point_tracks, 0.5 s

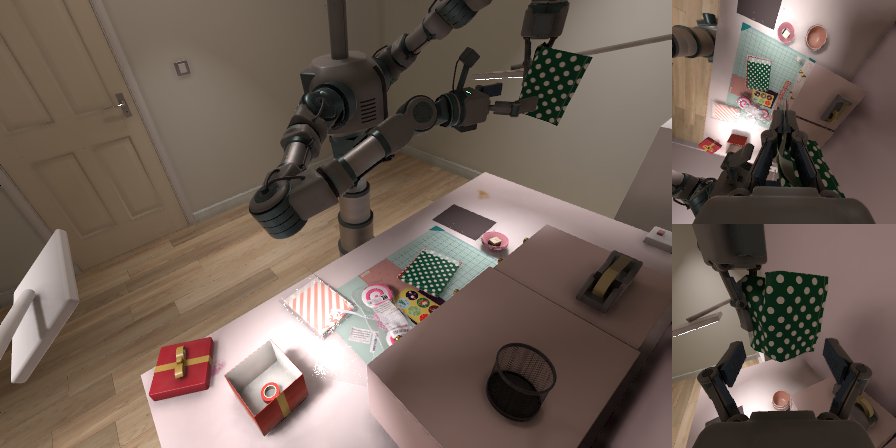R 364 -258 676, 96 -24 12, 24 57 -79, 95. L 422 -315 729, 9 80 60, 86 24 -45, 2. Base. Camera 817, -9 -80 -60
0: (461.1, 106.2, 0.662)
1: (498.4, 87.3, 0.721)
2: (536.2, 102.9, 0.631)
10: (545.1, 13.4, 0.657)
11: (535.0, 78.3, 0.724)
12: (523.9, 77.8, 0.734)
base: (0.000, 0.000, 0.000)

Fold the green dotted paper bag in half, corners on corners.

0: (462.9, 97.4, 0.652)
1: (500.5, 78.8, 0.711)
2: (539.1, 93.4, 0.621)
10: (545.7, 13.8, 0.657)
11: (534.9, 78.6, 0.725)
12: (524.6, 78.1, 0.734)
